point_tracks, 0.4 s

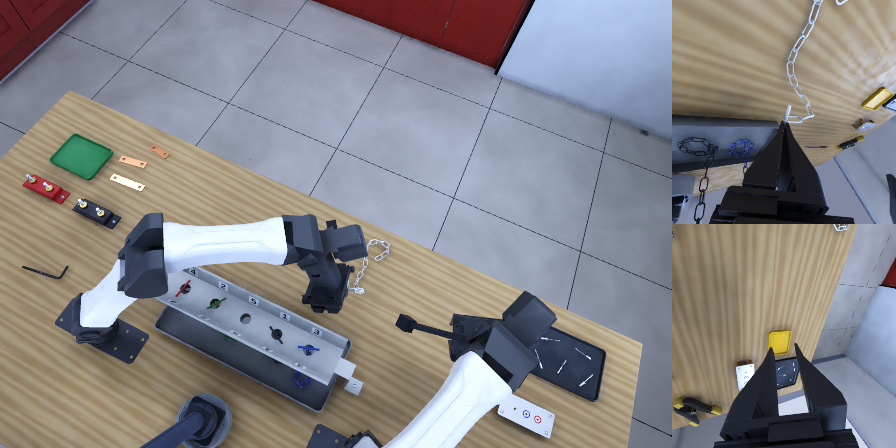R 214 201 816, 17 13 98, 10 -99 12, 27. L 18 143 941, 27 71 65, 93 -2 -36, 2. Camera 1788, 6 -44 -90
0: (458.5, 340.7, 0.698)
1: (450.5, 345.5, 0.813)
2: (452.5, 319.3, 0.818)
10: (327.6, 252.9, 0.862)
11: (348.5, 290.5, 0.937)
12: (338.6, 290.2, 0.945)

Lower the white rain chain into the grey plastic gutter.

0: (458.3, 340.8, 0.698)
1: (450.4, 345.6, 0.813)
2: (452.3, 319.4, 0.818)
10: (324.5, 240.2, 0.800)
11: (354.0, 276.6, 0.876)
12: (344.6, 279.1, 0.882)
